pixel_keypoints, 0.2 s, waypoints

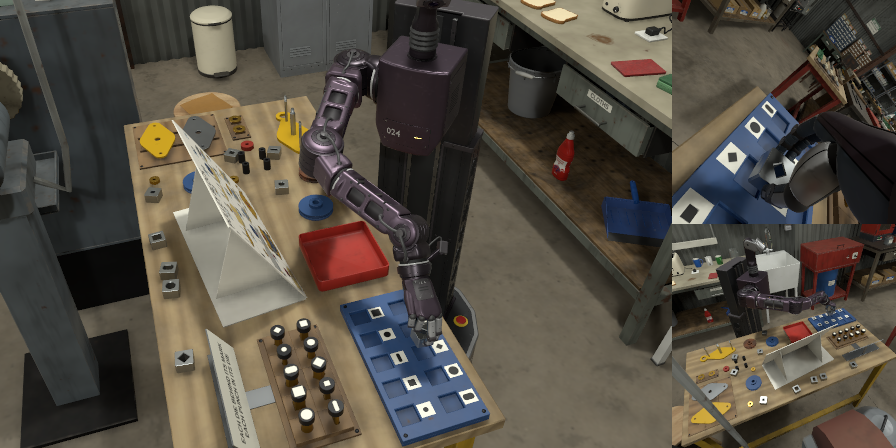R 172 211 1224, -6 82 57, 33 55 -77, 30, tips 13 17 104, 20 60 105, 5 60 105, -8 35 47, -18 35 43. Base. Camera 1843, 1 -76 -65

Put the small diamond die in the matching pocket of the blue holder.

R596600509584661503592680512t502525493i499488497m500488496r500499501l500499501 B500500500
